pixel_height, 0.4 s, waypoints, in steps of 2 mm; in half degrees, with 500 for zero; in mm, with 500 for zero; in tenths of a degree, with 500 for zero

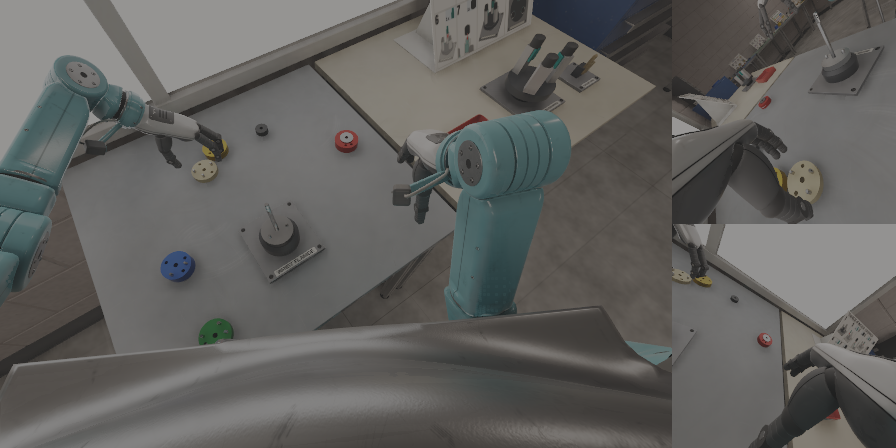R 125 397 268, 0 100 -1, -9 1 100, 96, tips 15 -12 123, 21 106 124, 4 106 125. L -307 507 412, 0 100 0, -96 0 -26, 72, tips 15 -3 124, 21 -90 125, 4 -90 125. Base. Camera 1358, 0 90 44, 100 0 0

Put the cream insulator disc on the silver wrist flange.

L202169406500500500496t500498500i500502500m500501500 B500500500
